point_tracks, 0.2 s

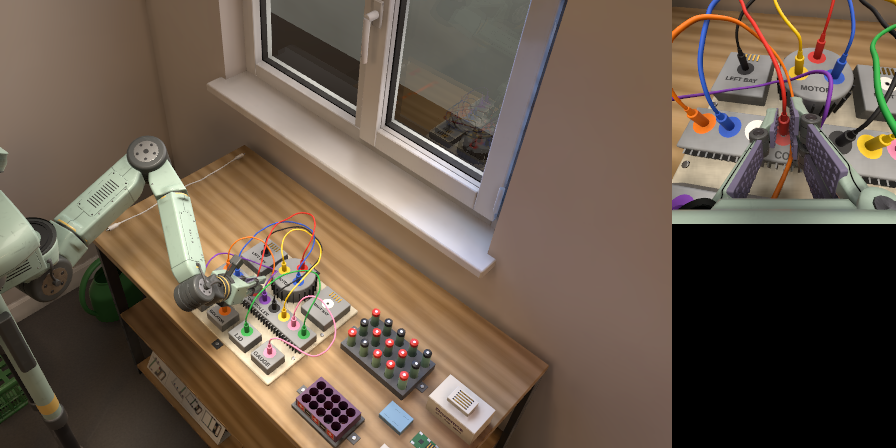R -210 151 1668, 44 -2 90, 80 45 -39, 12. Base. Camera 2170, 4 -70 -71
0: (226.5, 286.1, 1.561)
1: (249.4, 278.2, 1.675)
2: (258.8, 284.3, 1.662)
base: (0.000, 0.000, 0.000)

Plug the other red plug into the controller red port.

0: (225.1, 287.6, 1.558)
1: (248.3, 280.1, 1.671)
2: (256.9, 285.7, 1.660)
